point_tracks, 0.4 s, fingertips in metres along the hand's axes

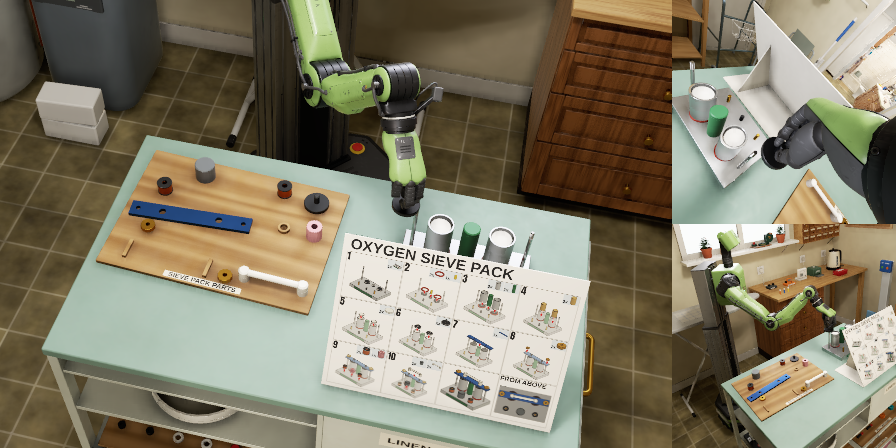R 133 -51 1729, -5 63 78, 20 77 -61, 3, tips 15 37 124, 24 55 126, 6 54 125, -10 43 56. Base. Camera 1500, 4 -63 -78
0: (413.1, 151.8, 1.636)
1: (404.3, 191.2, 1.736)
2: (407.3, 200.2, 1.722)
3 thumb: (0.015, 0.037, 0.124)
4 index: (0.024, 0.055, 0.126)
5 middle: (0.006, 0.054, 0.125)
6 ring: (-0.010, 0.043, 0.056)
base: (0.000, 0.000, 0.000)

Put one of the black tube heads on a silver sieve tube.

0: (450.1, 160.1, 1.657)
1: (439.2, 199.6, 1.755)
2: (443.8, 207.1, 1.744)
3 thumb: (0.016, 0.048, 0.121)
4 index: (0.022, 0.049, 0.123)
5 middle: (0.006, 0.051, 0.123)
